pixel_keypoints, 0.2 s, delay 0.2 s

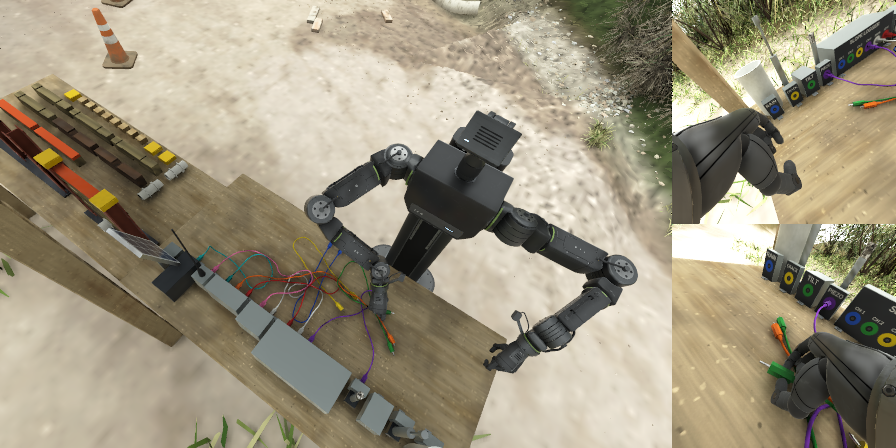R 182 331 1194, 24 58 78, -24 82 -53, 3, tips 14 28 90, 15 49 91, 5 38 53, -8 35 48, -18 34 43. L 468 408 988, -29 35 89, 63 -63 45, 15, tips 14 -20 90, 14 -59 91, 5 -36 62, -8 -34 55, -18 -33 50. Base. Camera 1182, 9 -52 -85

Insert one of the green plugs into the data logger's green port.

R545606468550623468550628473t504523485i505478483m500500500r500500501l500500500 L680696500653686502646704498t500500500m500500500r500500499l500500500 B500500500
